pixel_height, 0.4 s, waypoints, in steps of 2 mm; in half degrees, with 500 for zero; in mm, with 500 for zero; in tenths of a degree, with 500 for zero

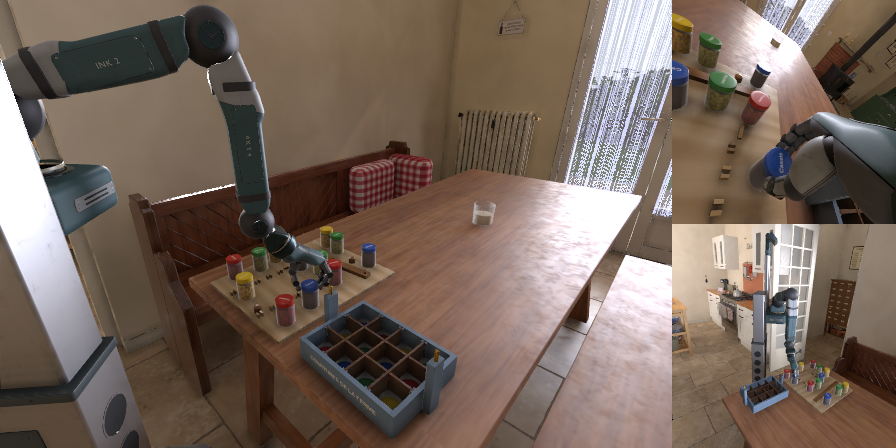R -79 485 753, -2 100 10, 97 0 26, 39, tips 15 19 124, 24 73 125, 7 74 125. Base. Camera 1303, -1 39 92, 100 2 0

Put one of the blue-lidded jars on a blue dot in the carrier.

R308279416500501500485t501513497i499493499m500495499 B500500500
